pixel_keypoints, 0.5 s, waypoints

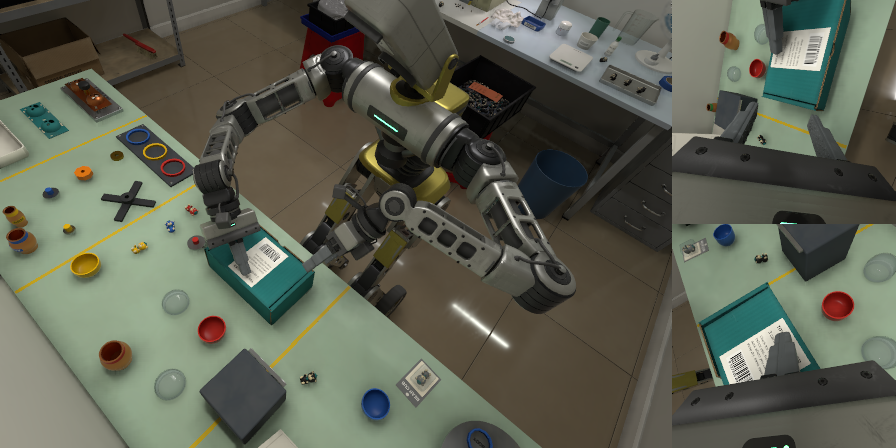R -200 98 817, 24 93 29, -86 34 -38, 0. L -34 76 773, -71 56 43, 44 -12 89, 70. Base. Camera 833, 13 -59 -80

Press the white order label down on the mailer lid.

R402472511425545512413551509 L536517473499559472480573468 B500500500
